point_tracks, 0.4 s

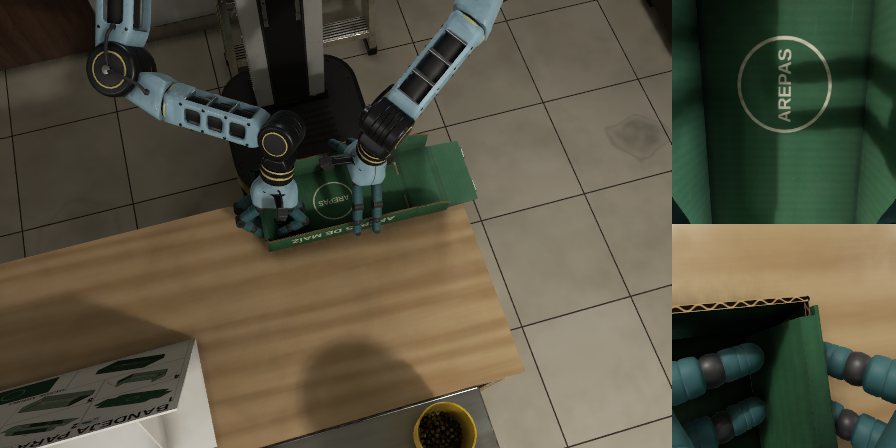R -128 18 1219, -17 76 63, -96 1 -27, 21, tips 19 -18 107, 19 20 108, -19 20 108, -19 -19 107. L 30 -70 1225, -24 41 88, -25 -90 35, 112, tips 18 94 113, 19 -94 113, -19 -97 111, -19 94 113. Base. Camera 1165, 0 -36 -93
0: (274.5, 181.9, 1.144)
1: (278.5, 232.3, 1.225)
2: (256.9, 232.6, 1.213)
3: (0.019, -0.018, 0.107)
4: (0.019, 0.020, 0.108)
5: (-0.019, 0.020, 0.108)
6: (-0.019, -0.019, 0.107)
10: (368.5, 155.1, 1.119)
11: (342.0, 156.8, 1.248)
12: (359.5, 217.6, 1.202)
13: (0.018, 0.094, 0.113)
14: (0.019, -0.094, 0.113)
15: (-0.019, -0.097, 0.111)
16: (-0.019, 0.094, 0.113)
base: (0.000, 0.000, 0.000)

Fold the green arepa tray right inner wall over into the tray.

0: (273.0, 182.8, 1.143)
1: (274.7, 233.0, 1.223)
2: (256.2, 233.2, 1.213)
3: (0.019, -0.015, 0.107)
4: (0.019, 0.014, 0.107)
5: (-0.019, 0.014, 0.107)
6: (-0.019, -0.016, 0.107)
10: (369.3, 156.6, 1.124)
11: (342.1, 157.9, 1.253)
12: (359.6, 218.6, 1.207)
15: (-0.019, -0.088, 0.118)
16: (-0.019, 0.089, 0.117)
